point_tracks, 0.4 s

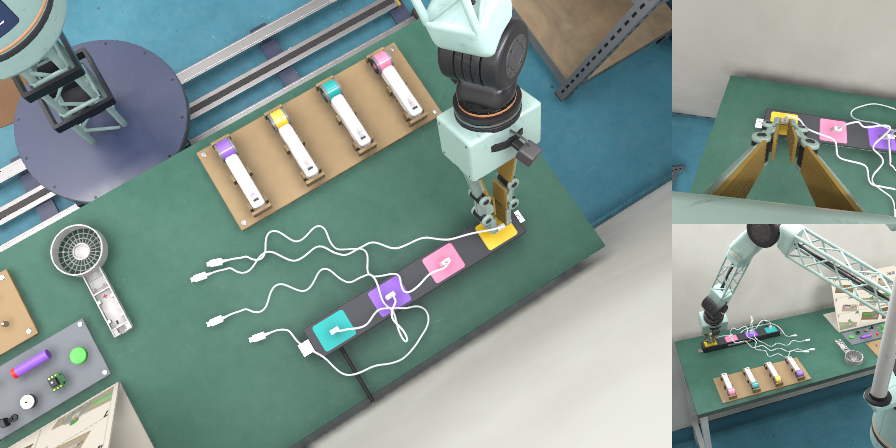R 268 -15 973, 26 59 77, -85 51 -11, 15. Base. Camera 1024, 1 -20 -98
0: (490.9, 166.5, 0.881)
1: (503.0, 208.7, 0.974)
2: (486.0, 219.4, 0.971)
base: (0.000, 0.000, 0.000)

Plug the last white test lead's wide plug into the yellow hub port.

0: (489.8, 168.1, 0.887)
1: (498.3, 212.1, 0.980)
2: (488.6, 218.1, 0.978)
